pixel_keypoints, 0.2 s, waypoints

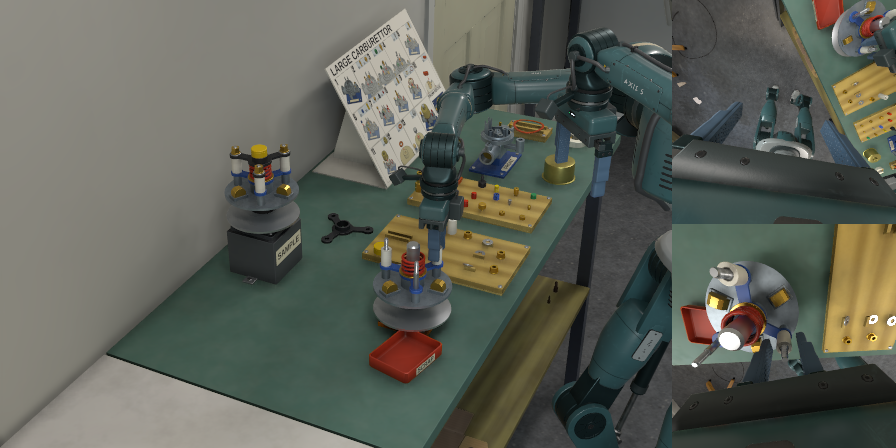R 190 47 1955, 2 85 52, 31 -50 81, 34. L 394 -85 1677, 2 85 52, -29 -49 82, 110. Base. Camera 1198, -2 -85 -52

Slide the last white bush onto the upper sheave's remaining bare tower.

R601447498 B500500500
